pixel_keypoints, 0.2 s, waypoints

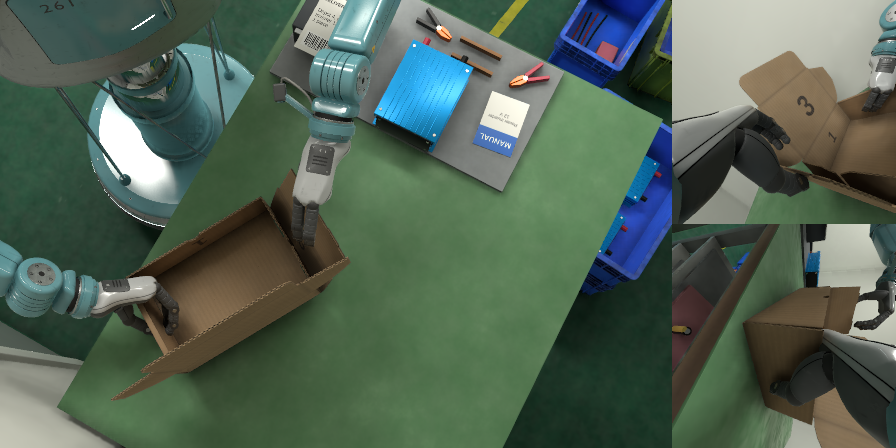R -281 167 1368, 42 71 57, 84 -54 6, 3, tips 15 34 124, 21 52 123, 4 52 125. L -42 -6 1244, -8 62 78, 17 -76 62, 53, tips 16 -7 125, 21 -75 126, 4 -75 125. Base. Camera 1408, 0 -21 -98

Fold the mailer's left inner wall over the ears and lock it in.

R286577505323655505333646504t504532485i499486493m501489494 L505374511502440506495486508t500492500i500500500m500500500 B500500500
